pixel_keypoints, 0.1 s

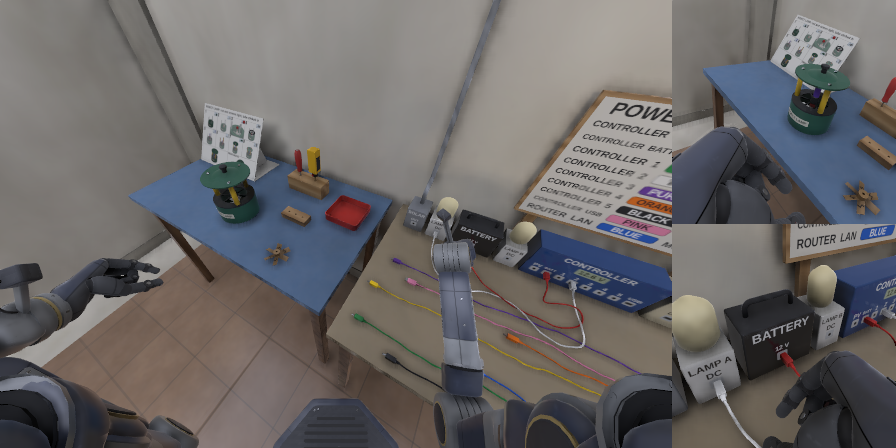R 342 79 709, -10 16 98, 98 -13 12, 9, tips 15 30 124, 15 64 125, 7 43 74, -10 40 66, -21 39 60. L -382 109 468, 56 16 81, 62 56 -54, 9, tips 15 -30 124, 15 -64 126, 7 -44 74, -10 -40 66, -21 -39 59. Base. Head 0 46. Camera 673, 0 -70 -72

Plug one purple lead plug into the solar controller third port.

R629533502597540497606536501t500500500i500500500m500500500r500501500l500500500 L230579500319586496316568504t501500500i500500500m500500500r500500500l500500500 B500500500
